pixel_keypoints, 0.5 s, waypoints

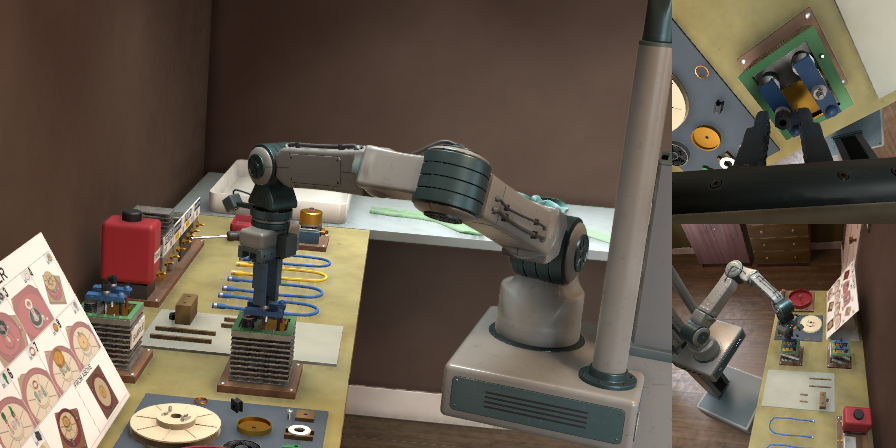R -117 120 1780, -8 97 23, 52 -16 84, 26. Base. Camera 1533, 8 -97 -24

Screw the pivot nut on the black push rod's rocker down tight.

R433502500436612500423599500 B500500500
